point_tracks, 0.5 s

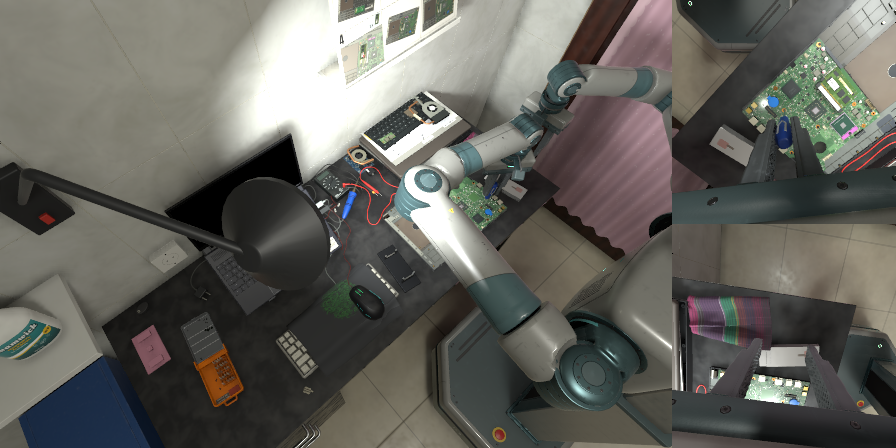R 596 -245 1212, 5 47 88, 64 66 -39, 61. L 470 -101 1176, 5 48 88, -100 9 1, 19. Base. Camera 1131, -5 -47 -88
0: (542.3, 116.9, 1.106)
1: (515.6, 136.9, 1.227)
2: (537.1, 152.0, 1.196)
10: (503.3, 165.4, 1.071)
11: (483.7, 190.1, 1.176)
12: (496.7, 188.9, 1.176)
base: (0.000, 0.000, 0.000)

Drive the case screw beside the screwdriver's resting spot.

0: (542.4, 116.7, 1.106)
1: (515.6, 136.8, 1.227)
2: (537.1, 151.8, 1.196)
10: (502.5, 166.0, 1.073)
11: (486.4, 188.8, 1.181)
12: (492.8, 191.4, 1.176)
